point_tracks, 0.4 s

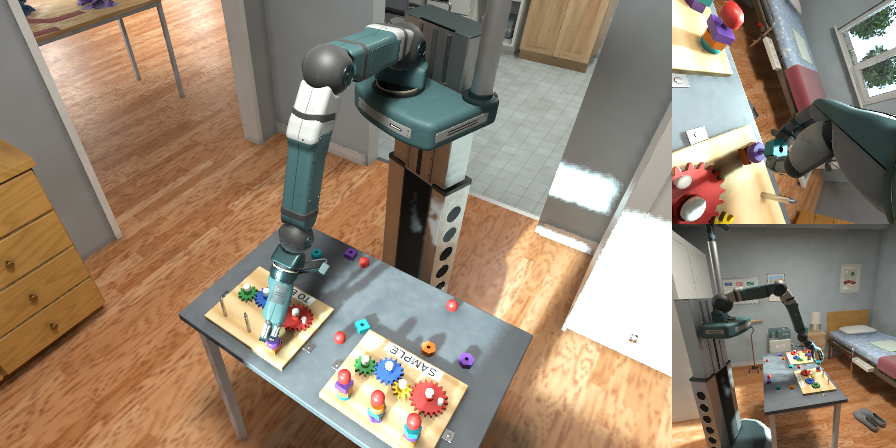R -150 246 1101, -27 67 69, -19 66 -72, 27, tips 15 24 124, 21 66 126, 4 66 126. Base. Camera 1020, -2 -74 -67
0: (280.5, 299.4, 1.018)
1: (273.9, 320.1, 1.118)
2: (268.1, 336.6, 1.084)
3: (0.015, 0.024, 0.124)
4: (0.021, 0.066, 0.126)
5: (0.004, 0.066, 0.126)
base: (0.000, 0.000, 0.000)

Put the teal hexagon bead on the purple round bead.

0: (282.5, 301.8, 1.025)
1: (273.3, 324.8, 1.119)
2: (269.7, 336.1, 1.095)
3: (0.016, 0.038, 0.121)
4: (0.021, 0.057, 0.123)
5: (0.004, 0.060, 0.124)
